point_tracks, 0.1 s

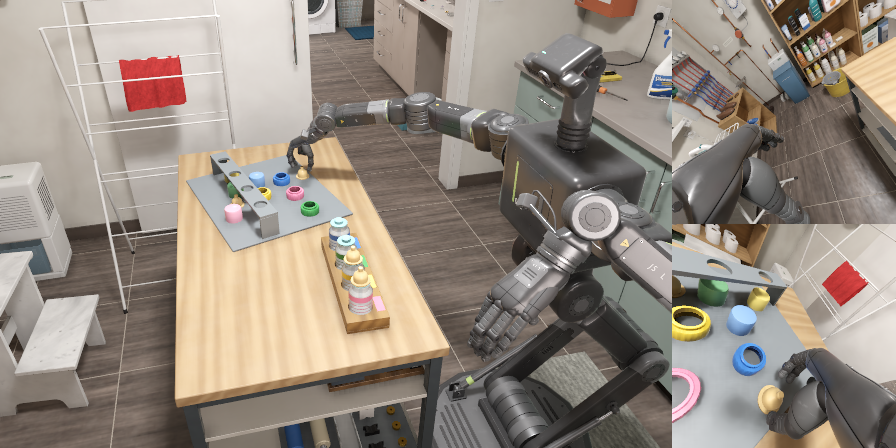R -119 -203 1924, 2 83 55, -83 -29 47, 49, tips 15 14 124, 24 79 125, 6 79 125, -10 40 66, -21 39 59. L 267 169 878, 2 83 55, 89 -26 37, 96, tips 15 12 123, 21 -106 124, 4 -106 125, -13 -107 122, -28 -104 102. Base. Camera 950, -2 -83 -55
0: (298.8, 132.4, 1.858)
1: (308.8, 166.9, 1.908)
2: (292.7, 162.0, 1.941)
3: (0.015, 0.014, 0.124)
4: (0.024, 0.079, 0.125)
5: (0.006, 0.079, 0.125)
6: (-0.010, 0.040, 0.066)
7: (-0.021, 0.039, 0.059)
10: (516.5, 270.2, 0.811)
11: (531.9, 317.9, 0.899)
12: (474.6, 342.4, 0.857)
13: (0.015, 0.012, 0.123)
14: (0.021, -0.106, 0.124)
15: (0.004, -0.106, 0.125)
16: (-0.013, -0.107, 0.122)
17: (-0.028, -0.104, 0.102)
base: (0.000, 0.000, 0.000)

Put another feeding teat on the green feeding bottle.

0: (298.9, 137.8, 1.868)
1: (308.9, 171.9, 1.919)
2: (292.8, 167.0, 1.951)
4: (0.024, 0.078, 0.125)
10: (516.4, 270.3, 0.811)
11: (531.8, 317.9, 0.899)
12: (474.5, 342.5, 0.857)
